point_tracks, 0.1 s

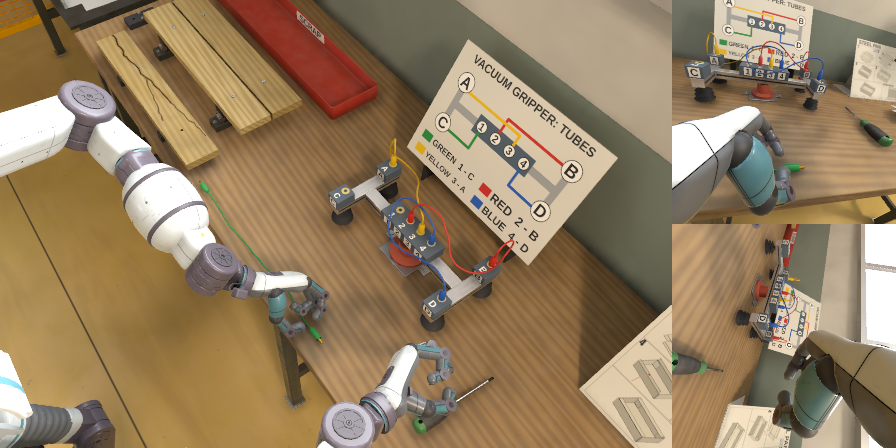R 207 275 1065, 91 20 35, 0 -87 49, 9, tips 24 37 133, 26 80 136, 9 54 92. L -56 219 1313, 42 84 33, -75 53 -39, 9, tips 24 -37 133, 26 -80 135, 9 -54 92. Camera 1229, 0 -56 -83
0: (393.1, 372.2, 1.022)
1: (454.3, 388.5, 1.058)
2: (452.8, 371.9, 1.072)
3: (0.024, 0.037, 0.133)
4: (0.026, 0.080, 0.136)
5: (0.009, 0.054, 0.092)
10: (283.9, 279.2, 1.273)
11: (303.7, 328.4, 1.308)
12: (314.1, 320.4, 1.319)
13: (0.024, -0.037, 0.133)
14: (0.026, -0.080, 0.135)
15: (0.009, -0.054, 0.092)

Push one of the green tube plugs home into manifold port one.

0: (393.2, 372.4, 1.023)
1: (454.4, 388.7, 1.058)
2: (452.9, 372.1, 1.072)
3: (0.024, 0.038, 0.133)
4: (0.025, 0.080, 0.136)
10: (285.7, 281.3, 1.274)
11: (305.3, 330.5, 1.308)
12: (315.7, 322.5, 1.320)
13: (0.023, -0.037, 0.133)
